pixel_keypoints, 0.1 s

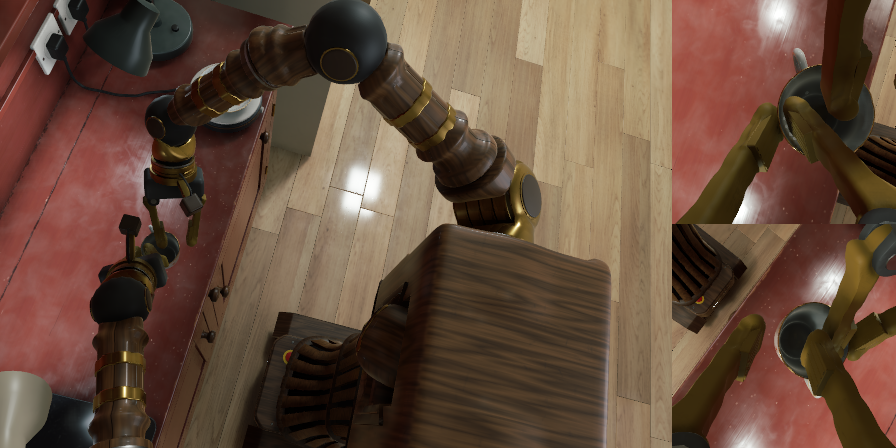R -266 21 876, -14 81 57, -95 5 -30, 30. L -322 51 879, -21 -25 94, 96 -26 15, 3. Camera 1037, 17 -34 -93

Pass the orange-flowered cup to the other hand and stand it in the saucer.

R339438518357526516326529517 L297582500313542499302546500
